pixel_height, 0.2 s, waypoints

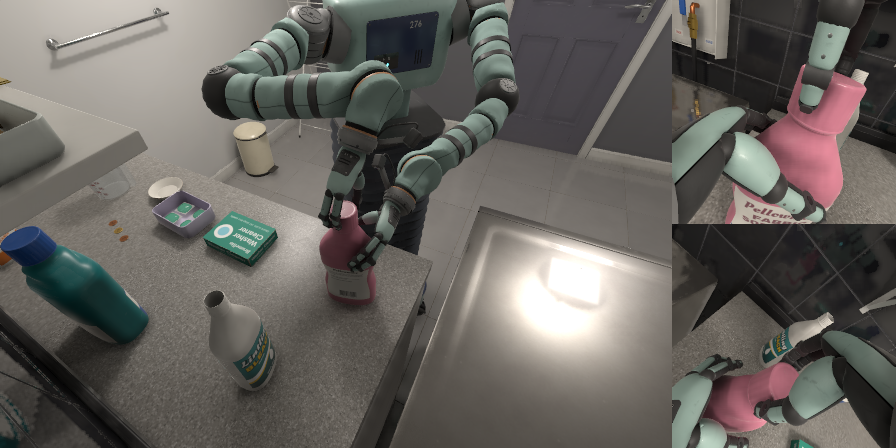R -6 386 397, 0 100 0, -62 -1 -78, 41, tips 14 12 105, 17 65 105, 3 66 106. L -2 467 398, -86 50 -11, -12 0 99, 81, tips 13 10 103, 17 -89 104, 4 -90 105. Camera 644, -4 72 70, 100 6 0

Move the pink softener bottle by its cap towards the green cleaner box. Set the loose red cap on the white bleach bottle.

R345213260500500500485t501524495i500485497m501490498 L352241181t500500500i500500500m500500500
